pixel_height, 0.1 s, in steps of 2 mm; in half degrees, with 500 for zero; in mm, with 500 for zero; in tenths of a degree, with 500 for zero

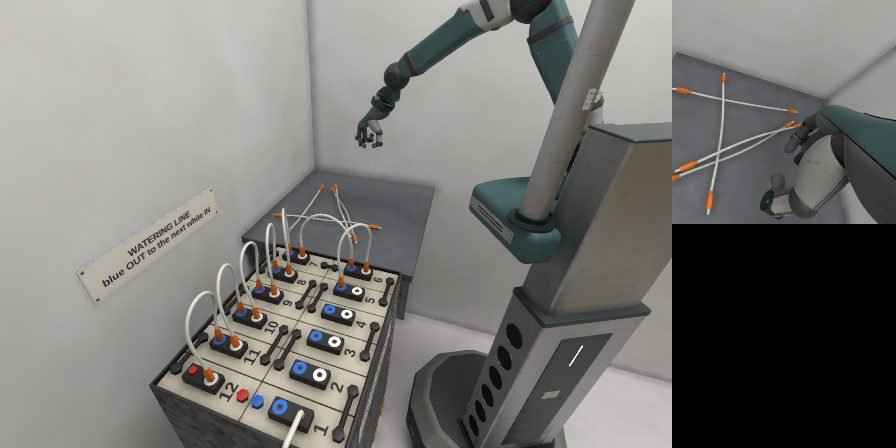R 110 366 1033, 8 96 -25, -62 25 75, 18, tips 16 23 107, 17 70 108, 6 44 75. Base. Camera 1479, 0 54 84, 100 1 0

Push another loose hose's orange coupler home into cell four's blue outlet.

R369148557500500500501t500500500i500500500m500500500 B521500473
